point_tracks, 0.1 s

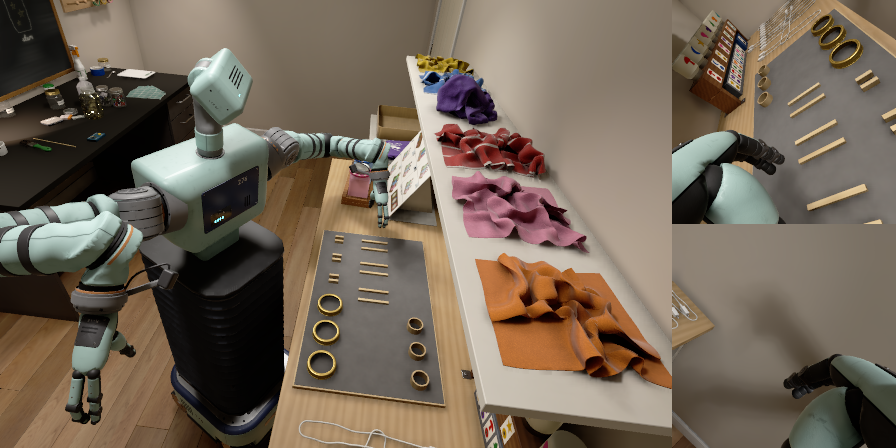R -321 227 541, -7 79 61, -9 60 -80, 81, tips 13 -10 103, 18 89 104, 3 90 105. L 131 -29 1230, -10 74 66, -29 -66 69, 81, tips 13 11 103, 18 -89 104, 3 -89 105. Base. Camera 852, 7 -79 -61
0: (83.5, 329.2, 0.468)
1: (129.6, 350.8, 0.581)
2: (89.6, 416.5, 0.501)
3: (0.013, -0.010, 0.103)
4: (0.018, 0.089, 0.104)
5: (0.003, 0.090, 0.105)
10: (381.5, 184.3, 1.151)
11: (369.5, 204.4, 1.265)
12: (380.8, 224.2, 1.195)
13: (0.013, 0.011, 0.103)
14: (0.018, -0.089, 0.104)
15: (0.003, -0.089, 0.105)
base: (0.000, 0.000, 0.000)

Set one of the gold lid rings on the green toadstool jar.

0: (83.4, 329.5, 0.468)
1: (129.6, 350.9, 0.580)
2: (89.6, 416.7, 0.501)
10: (379.0, 197.8, 1.108)
11: (368.1, 217.9, 1.223)
12: (377.8, 239.1, 1.150)
